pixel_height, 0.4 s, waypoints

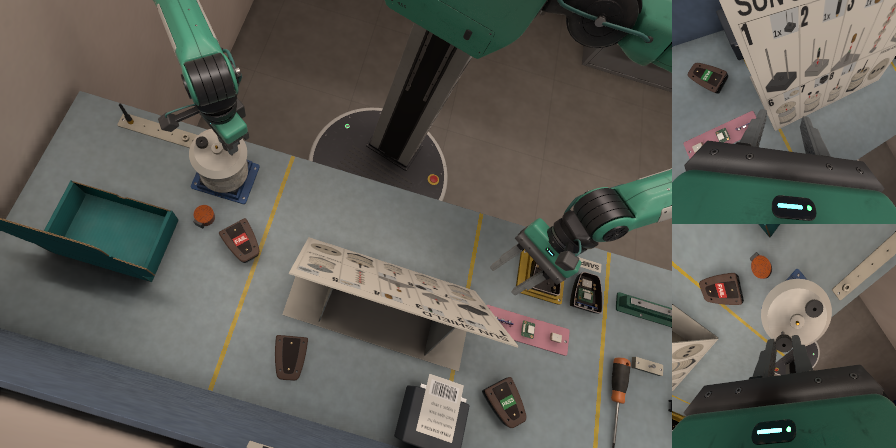R -137 839 453, 1 100 0, -64 1 77, 24. L 430 827 181, -45 82 -35, -63 -1 78, 50. Base. Camera 1030, 10 94 32, 99 -11 0

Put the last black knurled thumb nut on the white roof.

R228144182500499500476 L507276202 B500500500
